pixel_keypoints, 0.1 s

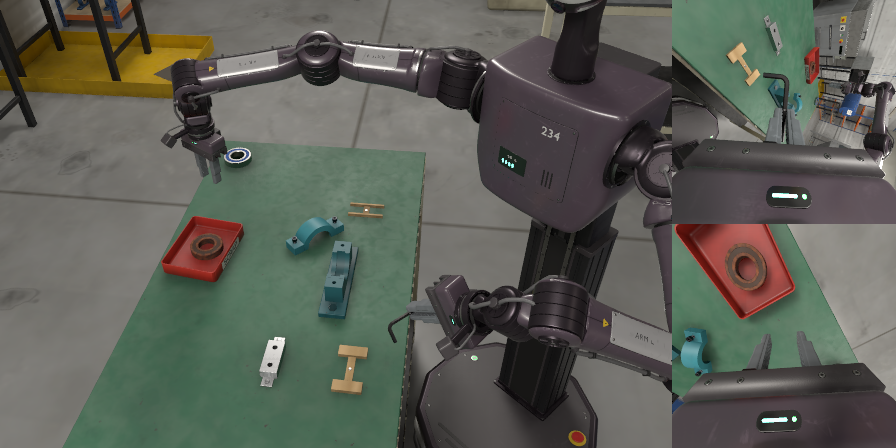R -310 -122 1579, 5 75 66, -77 -39 50, 36. L 138 148 1094, -57 9 82, -42 -88 -20, 6. Base. Camera 1076, -4 -75 -66

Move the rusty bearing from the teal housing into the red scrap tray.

R365364499 L630631499577621500581636499 B497497500
